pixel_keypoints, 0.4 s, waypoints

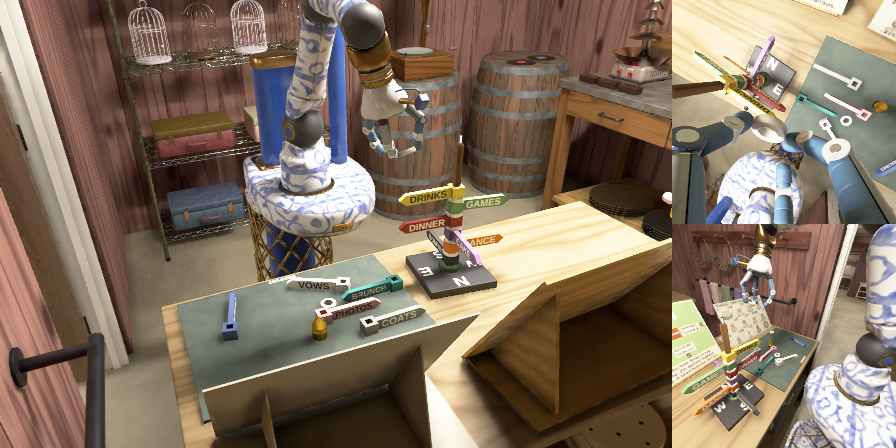R 121 -142 1012, 30 77 56, -91 40 -7, 43, tips 0 -42 147, 2 5 143, -36 20 147. Base. Camera 731, -4 -88 -48

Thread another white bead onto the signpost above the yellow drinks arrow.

R579287537608357532580363559t500502500i500497499m500500500 B500500500
